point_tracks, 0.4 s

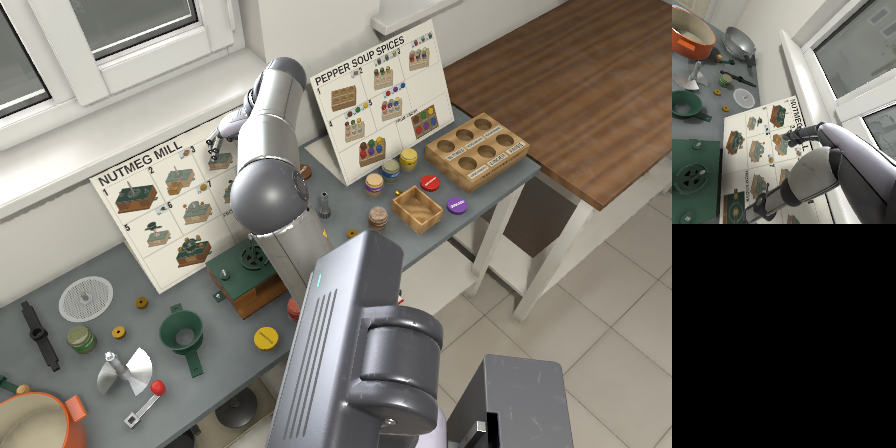R -180 -124 949, 0 61 79, -99 -10 8, 81, tips 13 -11 103, 20 89 104, 5 90 105, -8 34 55. Base. Camera 1019, 0 -61 -79
0: (228.7, 106.6, 0.854)
1: (265.7, 159.6, 0.945)
2: (213.3, 154.8, 0.953)
3: (0.013, -0.011, 0.103)
4: (0.020, 0.089, 0.104)
5: (0.005, 0.090, 0.105)
6: (-0.008, 0.034, 0.055)
base: (0.000, 0.000, 0.000)

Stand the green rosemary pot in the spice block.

0: (229.6, 106.4, 0.854)
1: (266.3, 159.4, 0.945)
2: (214.0, 154.6, 0.953)
3: (0.013, -0.010, 0.103)
6: (-0.009, 0.034, 0.056)
base: (0.010, 0.026, 0.039)
